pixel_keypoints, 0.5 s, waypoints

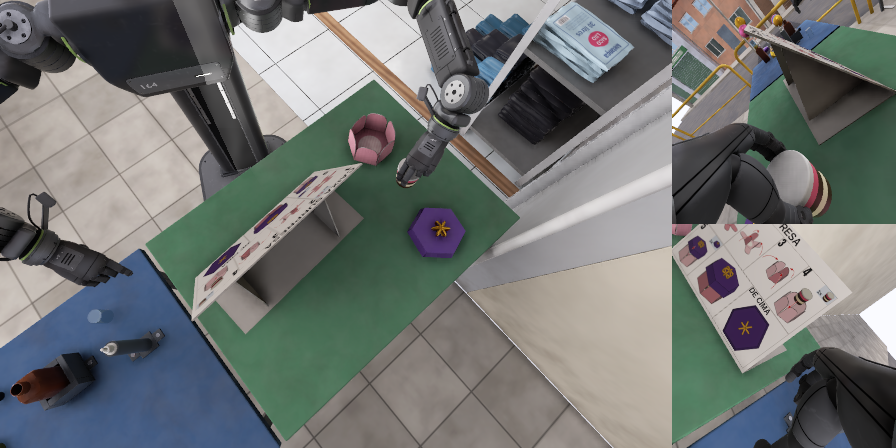R -463 85 684, -2 29 96, 91 40 -10, 45, tips 13 0 101, 13 79 102, 5 37 62, -8 34 56, -18 33 50. L 176 -128 777, -2 30 95, 59 -76 26, 51, tips 13 -8 104, 20 -72 106, 5 -71 105, -8 -35 47, -18 -35 43. Base. Camera 1652, 2 -29 -96

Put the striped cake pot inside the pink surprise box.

R234542500264549501292570500t500500500m500500500r500500500l500500500 L549286560548327548533347556t500488499i500506500m500507499r500500500l500500500
